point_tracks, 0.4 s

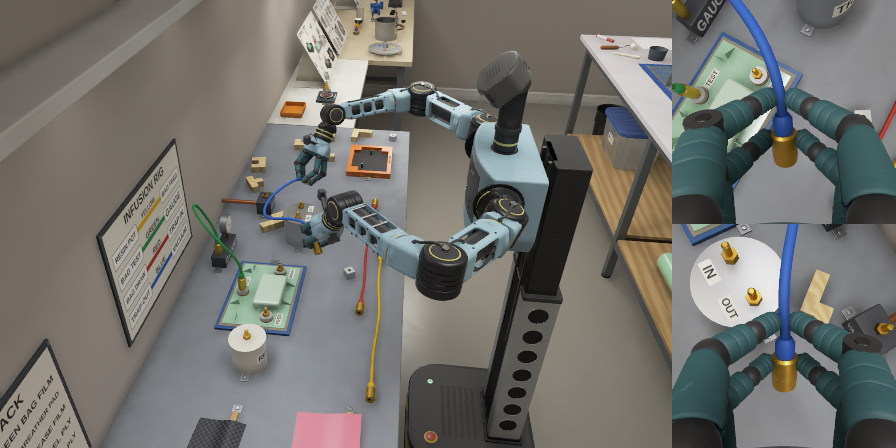R -98 -144 1817, -40 91 7, -80 -39 45, 3, tips 19 -9 132, 19 10 132, -19 16 130, -19 -15 130. L -55 38 1514, -35 35 87, 91 -11 41, 2, tips 18 7 131, 19 -12 132, -19 -15 131, -19 15 130. Base. Camera 1986, 0 -82 -57
0: (319.1, 143.0, 1.809)
1: (307.0, 179.0, 1.812)
2: (301.5, 176.5, 1.822)
3: (0.019, -0.009, 0.132)
4: (0.019, 0.010, 0.132)
5: (-0.019, 0.016, 0.130)
6: (-0.019, -0.015, 0.130)
10: (329.6, 221.2, 1.409)
11: (318.0, 236.7, 1.518)
12: (310.4, 237.8, 1.509)
13: (0.018, 0.007, 0.131)
14: (0.019, -0.012, 0.132)
15: (-0.019, -0.015, 0.131)
16: (-0.019, 0.015, 0.130)
base: (0.000, 0.000, 0.000)

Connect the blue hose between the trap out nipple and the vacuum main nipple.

0: (310.5, 143.8, 1.845)
1: (288.3, 173.3, 1.833)
2: (284.7, 170.5, 1.845)
3: (0.019, 0.032, 0.096)
4: (0.019, -0.041, 0.074)
5: (-0.019, -0.035, 0.080)
6: (-0.019, 0.035, 0.081)
10: (330.4, 206.9, 1.491)
11: (313.5, 209.2, 1.602)
12: (307.2, 210.1, 1.592)
13: (0.018, -0.034, 0.096)
14: (0.019, 0.040, 0.074)
15: (-0.019, 0.035, 0.079)
16: (-0.019, -0.036, 0.080)
